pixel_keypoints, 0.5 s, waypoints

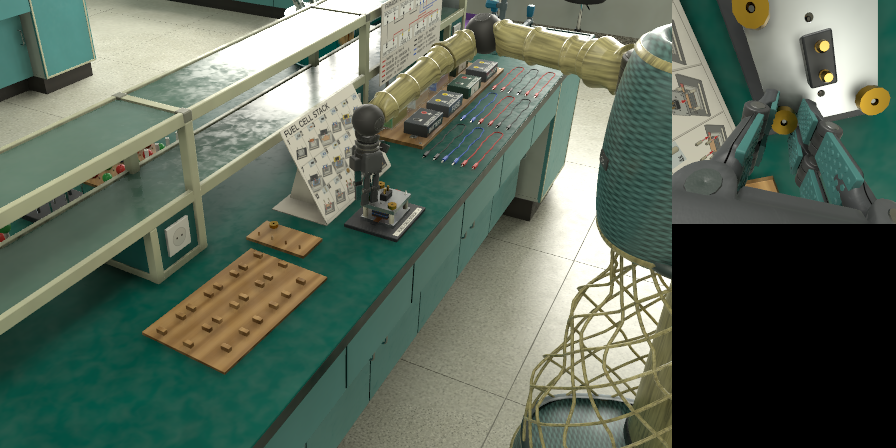R 86 -82 2025, 0 85 53, 49 47 -74, 22. Base. Camera 1934, 0 -85 -53

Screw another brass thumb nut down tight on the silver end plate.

R530399500531452499527459502 B500500500
